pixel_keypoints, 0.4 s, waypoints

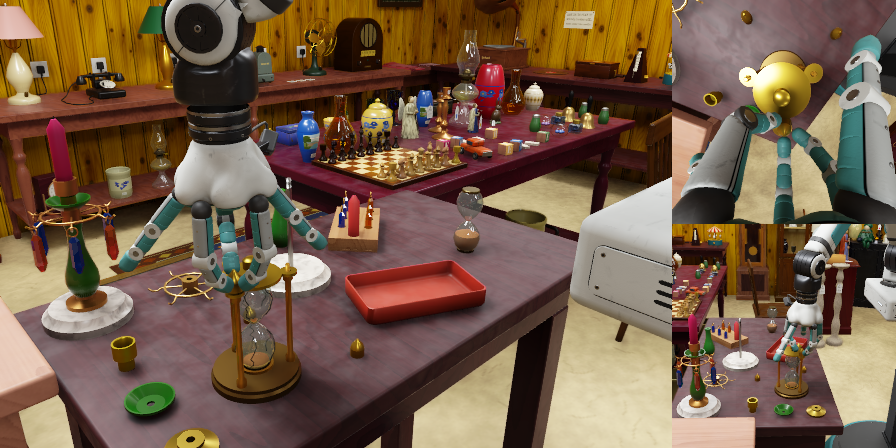R -110 51 600, 1 91 41, 28 39 -88, 21, tips 0 -19 146, 103 -33 137, 11 15 147, -10 15 146, -108 -35 134. Camera 433, 0 -93 -37

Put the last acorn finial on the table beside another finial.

R389411501411558500383583501t500500500i507498494m500499499r500500500l494498495
